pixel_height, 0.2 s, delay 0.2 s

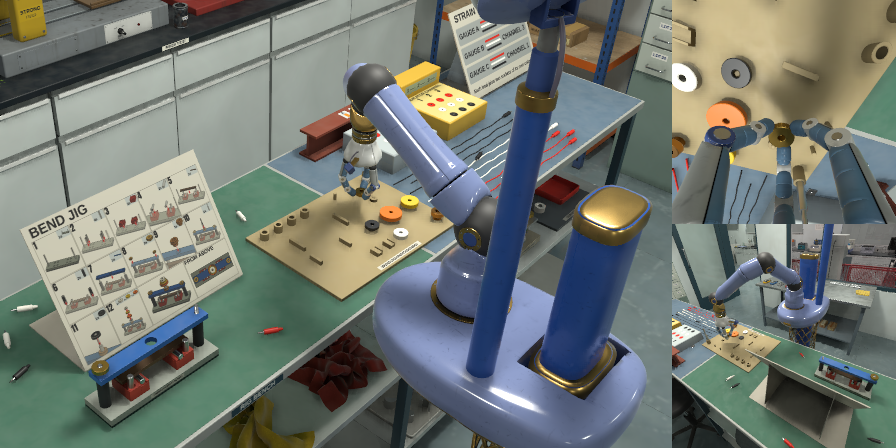R 119 1148 1769, 0 100 2, -61 -1 79, 23, tips 0 -21 146, 14 8 147, -19 11 146. Base. Camera 1218, 3 58 82, 100 -5 0

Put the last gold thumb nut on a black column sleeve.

R334205088499427499485t500514494i482489489m517490491 B500500500
